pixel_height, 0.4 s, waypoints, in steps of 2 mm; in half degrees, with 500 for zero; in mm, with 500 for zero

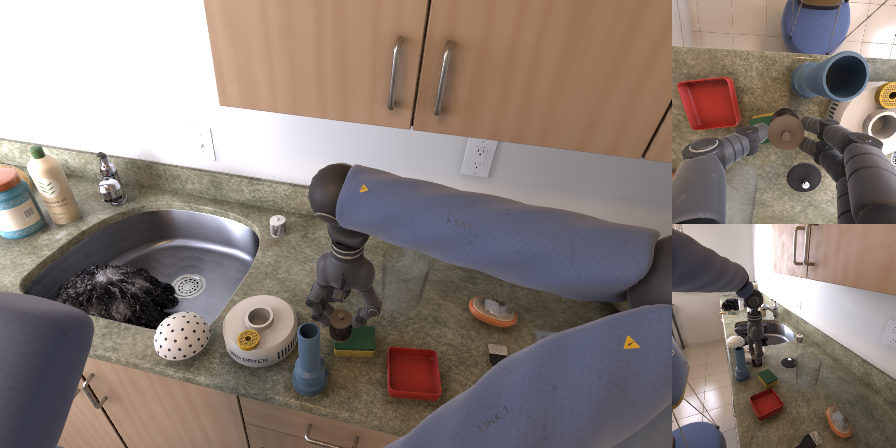R 30 690 567, -1 100 -1, -97 -1 25, 38, tips 0 -30 176, 15 31 178, -15 30 177. Camera 1748, 1 62 79, 100 -2 0

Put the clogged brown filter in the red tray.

R411344512500501499486t500515496i500486497m500489497
